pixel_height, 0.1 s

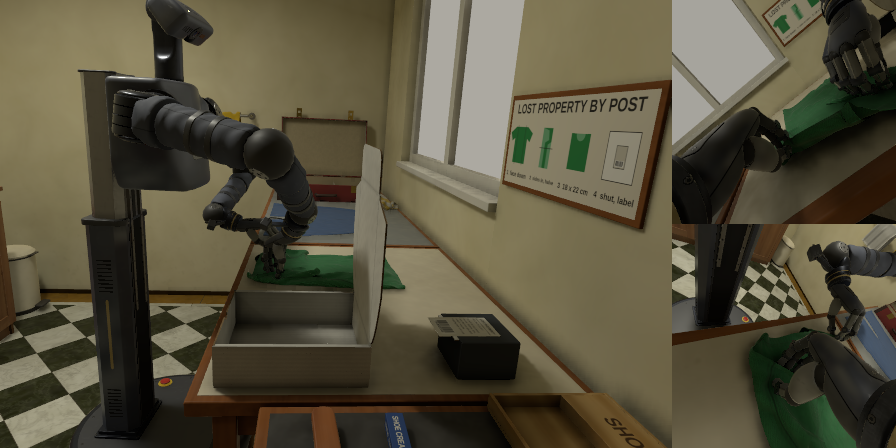R -152 424 1155, 1 100 0, -67 1 75, 22, tips 16 31 122, 21 67 124, 4 69 124, -12 68 122, -28 69 109. L -186 413 1351, 59 80 -7, -80 59 9, 0, tips 16 -47 121, 22 -59 126, 4 -56 124, -12 -51 121, -28 -53 110. Base. Camera 442, 1 23 97, 100 -5 0

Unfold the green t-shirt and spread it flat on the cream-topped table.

R274273017500500501478t502519494i500489498m500493499r500497500l500497500 L272247030t502482491i498517493m500506497l500500500 B500500500
